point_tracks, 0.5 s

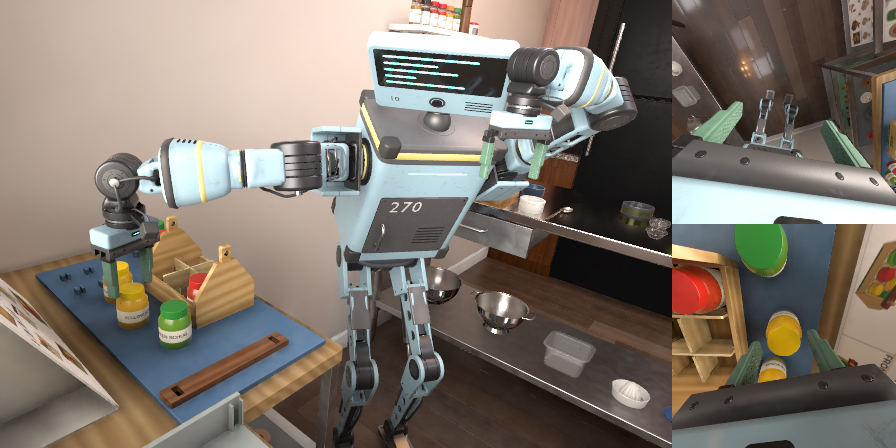R -387 111 847, -8 93 35, -45 28 -85, 64. L 360 -107 931, -8 93 35, -96 2 -27, 110. Base. Camera 529, 8 -93 -35
0: (124.5, 222.6, 0.806)
1: (147.6, 273.7, 0.883)
2: (110.3, 291.0, 0.812)
10: (521.5, 112.6, 0.890)
11: (481.3, 171.3, 0.914)
12: (534.9, 171.9, 0.949)
base: (0.000, 0.000, 0.000)

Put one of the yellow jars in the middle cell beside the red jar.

0: (125.0, 228.4, 0.810)
1: (147.9, 278.9, 0.887)
2: (110.9, 296.5, 0.816)
10: (521.6, 112.7, 0.890)
11: (481.3, 171.3, 0.914)
12: (534.9, 171.9, 0.949)
